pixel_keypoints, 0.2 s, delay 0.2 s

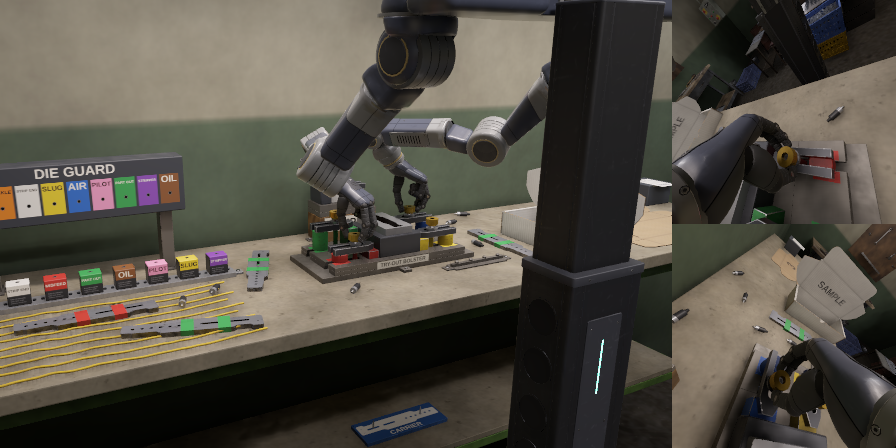R 198 -46 1662, -1 96 27, 95 -7 30, 27, tips 15 26 125, 24 68 125, 6 67 125, -11 43 56, -22 42 51. L 45 26 1480, 0 96 27, -86 -14 49, 26, tips 15 -26 124, 24 -68 126, 6 -67 126, -10 -43 56, -22 -42 51. Base. Camera 518, 1 -96 -27

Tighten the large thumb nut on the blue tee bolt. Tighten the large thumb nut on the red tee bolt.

R573408499567476490576470509t500495500i500505500m500506500r500499503l500499503 L518443499506515488529514510t500505500i500495500m500494500r500500504l501501502 B500500500
